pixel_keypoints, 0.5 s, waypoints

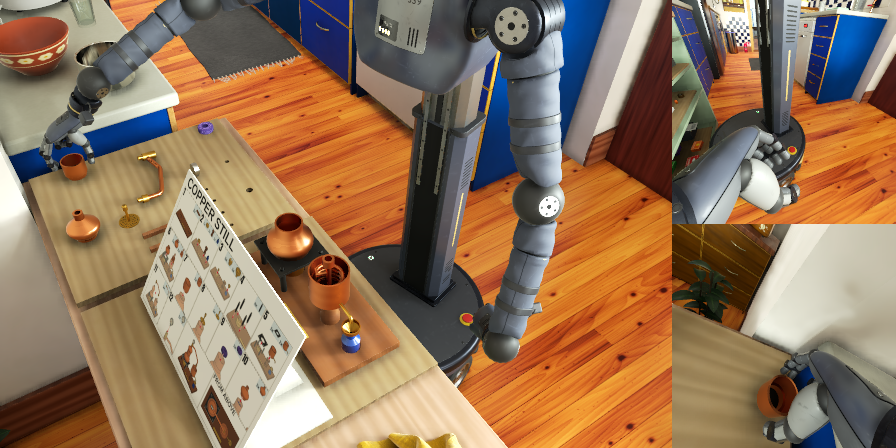R -648 -153 1454, 1 72 70, -97 17 -17, 69, tips 15 5 125, 23 89 125, 6 89 125, -10 40 66, -21 40 59. L 407 247 1429, 55 36 75, 48 60 -64, 37, tips 15 -21 124, 21 -72 126, 4 -73 125, -13 -73 121, -28 -75 109. Base. Camera 1758, 0 -72 -70

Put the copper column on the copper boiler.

R221345500253403499222409501t500507500i500490500m500491500r500500500l499500500 L648632500675665498657637502t500500500i500500500m500500500r500500500l500500500 B500500500
